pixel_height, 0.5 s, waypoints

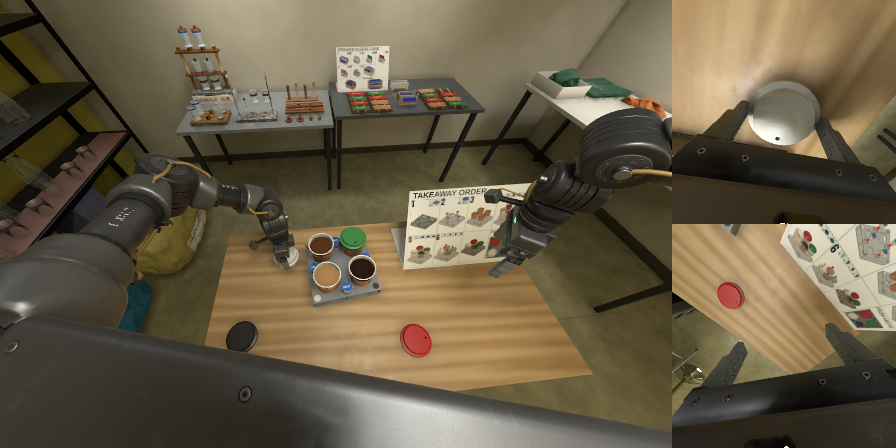R 386 465 270, 0 100 0, 48 0 88, 110. L -191 752 422, 0 100 0, -20 0 98, 94. Base. Camera 777, 0 80 61, 100 0 0

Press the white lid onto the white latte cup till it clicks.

R497251312 L285243129500522501486 B500500500
